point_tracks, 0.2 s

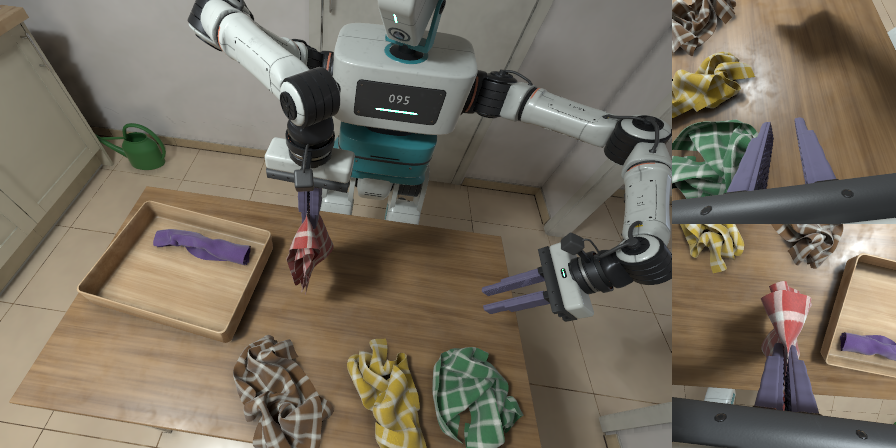R -49 -8 640, -6 59 81, -98 -20 7, 4. L 320 156 704, -61 39 69, 16 -79 60, 29. Base. Camera 800, 6 -59 -80
0: (309.3, 173.5, 0.544)
1: (315.2, 219.7, 0.640)
2: (303.1, 217.3, 0.641)
10: (550.7, 282.7, 0.622)
11: (488.7, 287.8, 0.719)
12: (491.2, 309.5, 0.689)
base: (0.000, 0.000, 0.000)

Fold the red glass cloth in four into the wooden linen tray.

0: (289.4, 173.5, 0.540)
1: (297.7, 219.8, 0.636)
2: (286.9, 217.6, 0.638)
10: (550.7, 282.8, 0.622)
11: (488.6, 287.8, 0.718)
12: (491.2, 309.6, 0.689)
